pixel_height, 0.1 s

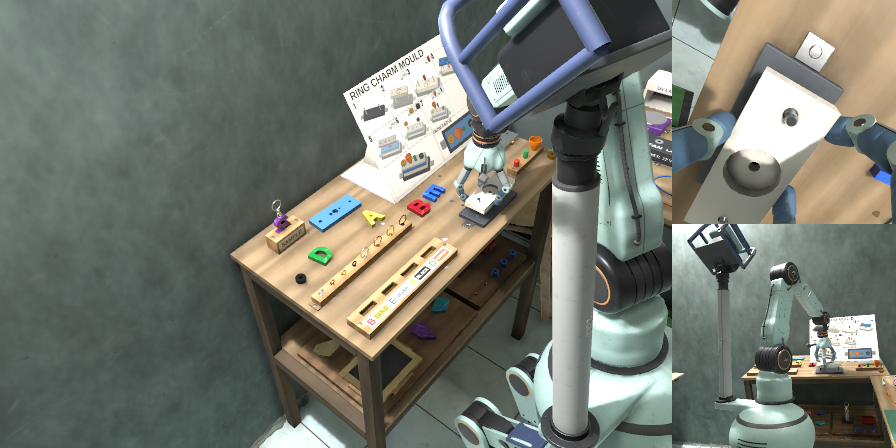R 267 873 1022, 1 100 1, -73 0 68, 63, tips 0 -44 147, 32 19 146, -32 19 146. Base. Camera 923, -6 68 73, 100 9 0

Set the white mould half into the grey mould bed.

R480193048500500500485t500512498i498492499m503492499 B500500500
